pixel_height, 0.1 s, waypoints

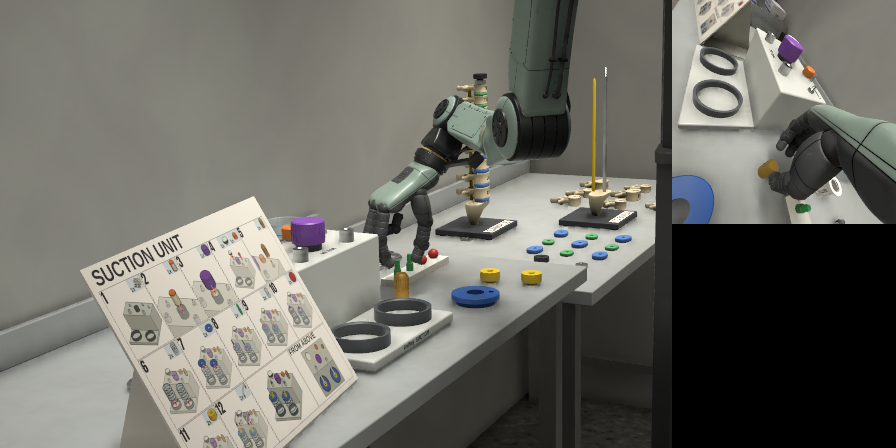R 95 490 1929, 0 100 0, -95 0 -33, 37, tips 20 28 148, 31 84 150, 8 84 150, -13 48 79. Base. Camera 568, -1 22 98, 100 4 0

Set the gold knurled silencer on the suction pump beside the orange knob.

R401271047499501500501t500499501i500500500r500500500 B500500500
